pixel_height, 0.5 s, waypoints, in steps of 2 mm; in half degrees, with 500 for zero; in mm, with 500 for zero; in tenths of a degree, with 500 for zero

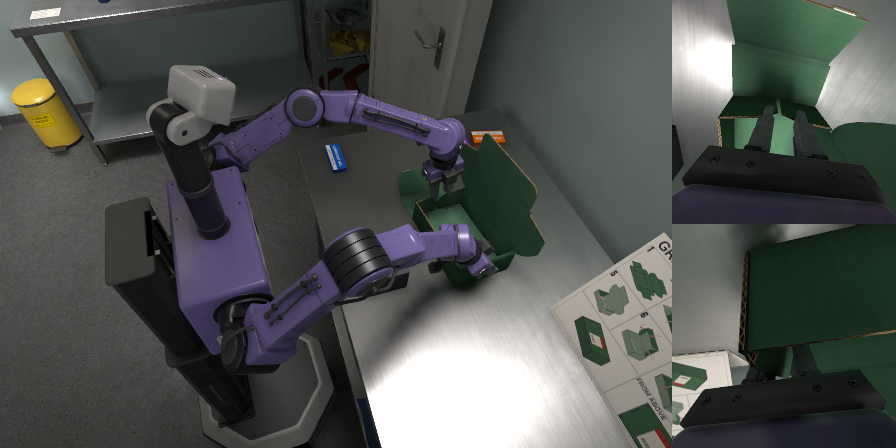R 359 947 585, 59 78 20, -35 2 94, 26. L 268 914 803, 12 99 3, 93 -12 36, 29. Base. Camera 1891, -2 80 61, 100 2 0

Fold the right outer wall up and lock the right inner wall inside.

R489272462480501494494 L439195478501500502501 B500500499
